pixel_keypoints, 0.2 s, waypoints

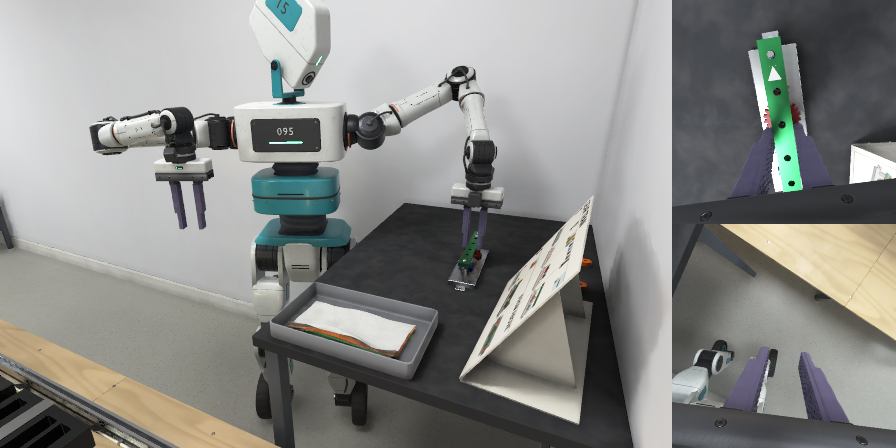R -370 -1 1049, 2 94 35, -100 -1 8, 40. L 384 56 1145, 3 94 35, 89 14 -44, 26. Base. Camera 538, -3 -94 -35

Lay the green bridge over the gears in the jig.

R350430500 L638469501638530506630528496 B500500500
